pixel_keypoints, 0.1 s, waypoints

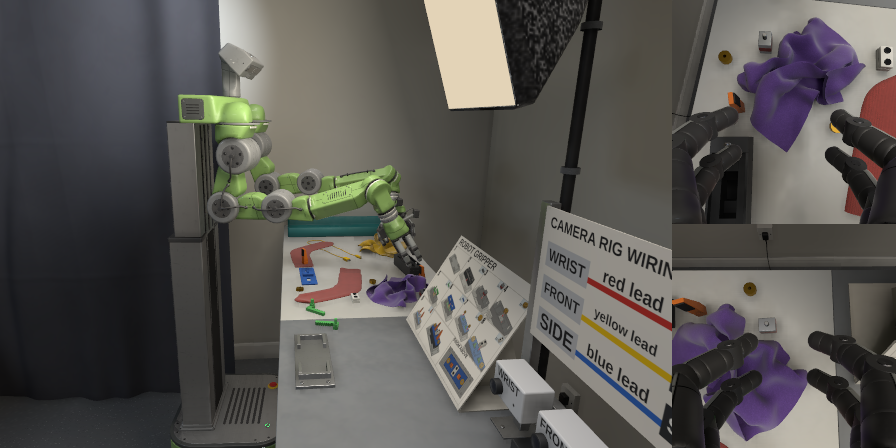R 240 107 1410, 48 83 28, 13 25 -96, 41, tips 18 -29 147, 18 28 147, -18 28 147, -18 -28 147. L 226 61 1618, 9 95 -29, -98 4 -19, 76, tips 18 46 147, 18 -46 147, -18 -46 147, -18 46 147. Base. Camera 604, 2 -97 -25

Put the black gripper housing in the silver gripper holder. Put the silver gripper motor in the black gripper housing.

R556502500570543503576553496t500500500i500500500m500500500r500500500 L556477500545524499573522500t500500500i500500500m500500500r500500500 B531506511
